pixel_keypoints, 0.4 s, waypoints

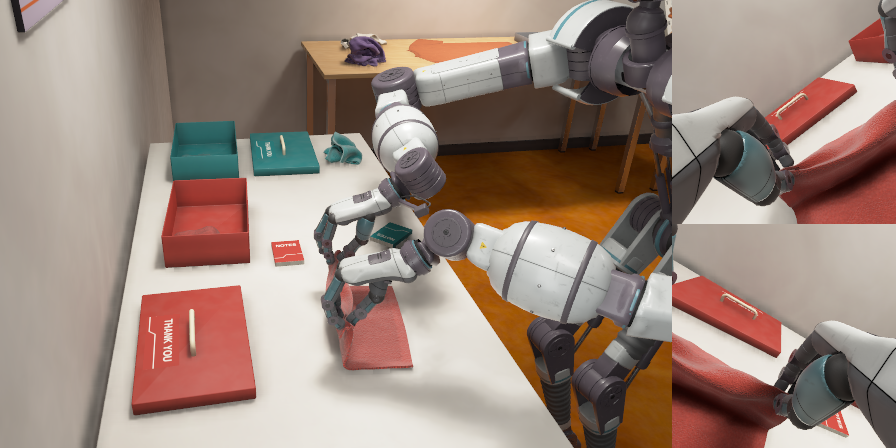R 2 69 1340, -28 85 44, -96 -22 -18, 2, tips 22 49 151, 29 71 154, 6 72 154. L 21 171 1149, -28 85 44, 96 23 17, 2, tips 22 -49 151, 30 -72 154, 5 -71 153. Base. Camera 789, 2 -88 -47

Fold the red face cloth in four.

R527478503515551503508549503t501514495i500488496m500495498 L543561504527641503519639504t502487496i500510497m500504498 B500500500
